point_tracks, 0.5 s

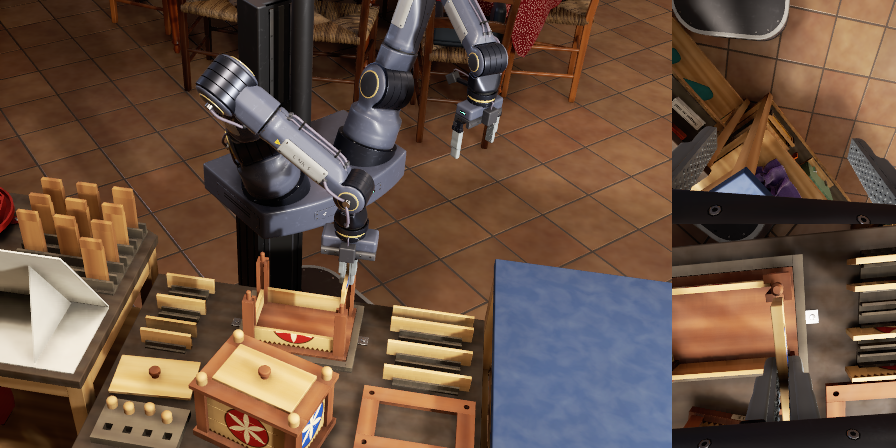R 23 111 1750, -5 78 62, 99 14 -9, 7. L 326 -190 1994, -5 79 62, 77 -36 52, 110. Base. Camera 1350, 4 -79 -62
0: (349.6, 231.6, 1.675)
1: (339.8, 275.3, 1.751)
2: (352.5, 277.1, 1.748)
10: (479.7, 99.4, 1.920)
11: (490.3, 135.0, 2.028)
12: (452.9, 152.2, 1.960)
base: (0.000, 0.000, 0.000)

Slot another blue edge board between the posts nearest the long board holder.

0: (349.2, 237.8, 1.685)
1: (341.1, 281.2, 1.761)
2: (350.5, 282.5, 1.759)
10: (479.7, 99.4, 1.920)
11: (490.4, 135.1, 2.028)
12: (453.0, 152.3, 1.960)
